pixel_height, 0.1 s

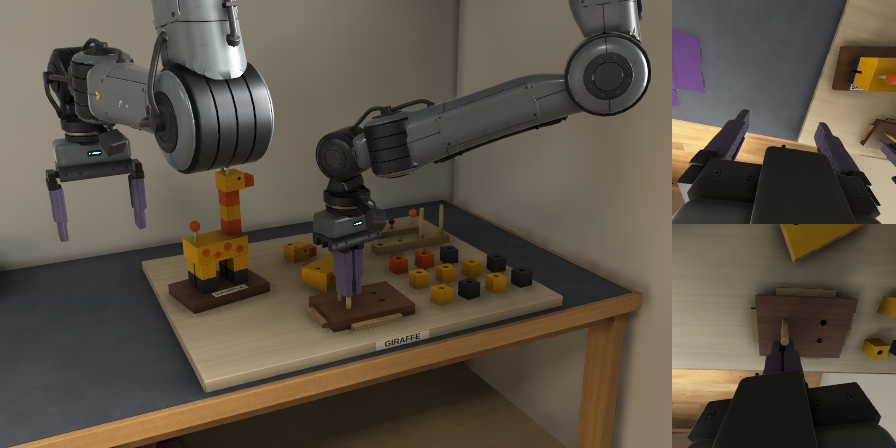R 9 449 1011, 0 100 -1, 80 0 60, 7. L -336 322 954, 0 100 0, 90 0 44, 94. Base. Camera 522, -1 33 95, 100 2 0

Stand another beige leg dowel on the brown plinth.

R349288067500490500493 L101223200 B500500500
